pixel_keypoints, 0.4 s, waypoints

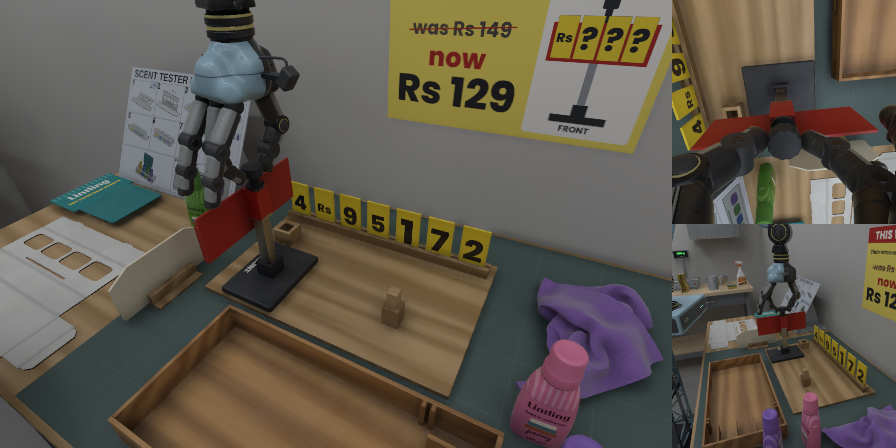R -128 -90 598, 2 83 55, -62 44 -64, 29, tips 0 -27 176, 30 95 176, 0 25 178, -30 96 176. Camera 1349, -5 -82 -57

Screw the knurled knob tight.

R402289503424398514406423487t500494500i500518491m500505500r500520489
